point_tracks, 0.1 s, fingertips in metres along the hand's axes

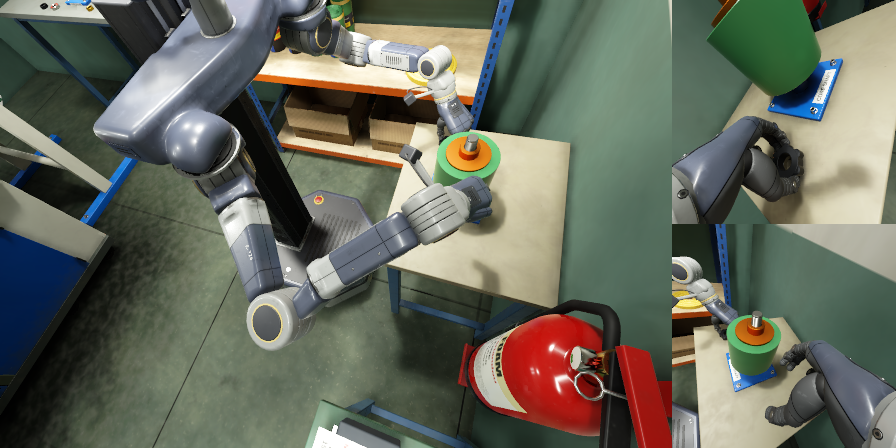R 235 -46 661, 3 15 99, 90 -44 4, 64, tips 15 7 125, 24 87 126, 6 86 126, -10 40 66, -21 39 59. L 339 -240 973, 17 44 88, -52 -72 46, 43, tips 15 -16 124, 24 -76 125, 6 -73 125, -10 -40 63, -21 -40 56. Base. Camera 835, -17 -44 -88
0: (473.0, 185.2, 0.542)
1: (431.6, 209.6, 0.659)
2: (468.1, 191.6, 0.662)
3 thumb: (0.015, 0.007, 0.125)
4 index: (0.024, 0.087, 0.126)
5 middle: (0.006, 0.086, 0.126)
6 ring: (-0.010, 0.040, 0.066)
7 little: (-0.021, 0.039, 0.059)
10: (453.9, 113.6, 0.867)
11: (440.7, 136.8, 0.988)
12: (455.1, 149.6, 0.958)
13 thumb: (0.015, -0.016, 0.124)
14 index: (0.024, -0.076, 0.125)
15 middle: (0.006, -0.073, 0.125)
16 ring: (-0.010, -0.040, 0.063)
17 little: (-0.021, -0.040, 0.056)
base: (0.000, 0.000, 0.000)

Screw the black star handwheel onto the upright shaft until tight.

0: (473.4, 185.5, 0.541)
1: (431.7, 209.9, 0.658)
2: (468.4, 191.8, 0.662)
4 index: (0.024, 0.087, 0.125)
7 little: (-0.021, 0.039, 0.060)
10: (454.0, 113.6, 0.867)
11: (442.4, 138.2, 0.984)
12: (453.4, 148.0, 0.961)
13 thumb: (0.017, -0.049, 0.115)
14 index: (0.023, -0.058, 0.121)
15 middle: (0.006, -0.058, 0.120)
16 ring: (-0.010, -0.040, 0.061)
17 little: (-0.020, -0.041, 0.054)
